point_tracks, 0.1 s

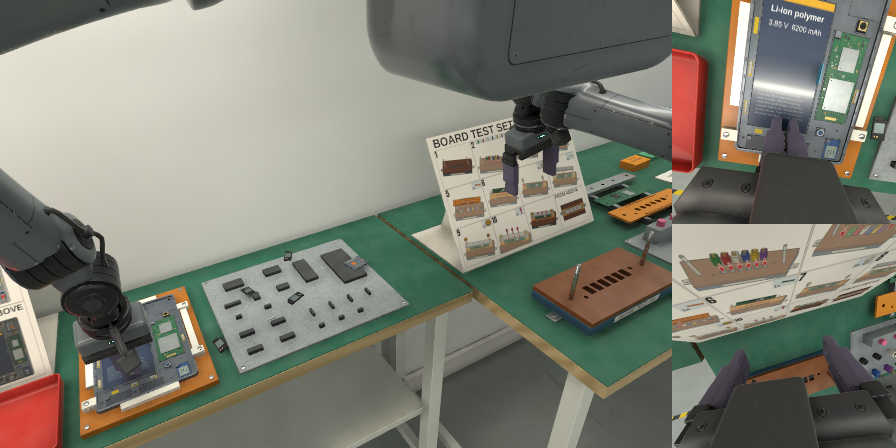R 415 -97 959, 23 79 57, 87 -43 24, 94. L -339 233 739, -6 73 68, 89 -27 38, 8. Base. Camera 587, -6 -87 -49
0: (530.6, 126.1, 0.891)
1: (508.9, 188.4, 0.945)
2: (550.2, 166.9, 0.972)
10: (108.6, 321.8, 0.657)
11: (137.8, 361.2, 0.744)
12: (119.8, 367.8, 0.733)
base: (0.000, 0.000, 0.000)

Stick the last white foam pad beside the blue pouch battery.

0: (530.8, 126.1, 0.891)
1: (509.1, 188.4, 0.945)
2: (550.4, 166.8, 0.972)
10: (89.9, 335.4, 0.646)
11: (121.7, 373.7, 0.733)
12: (103.1, 380.6, 0.722)
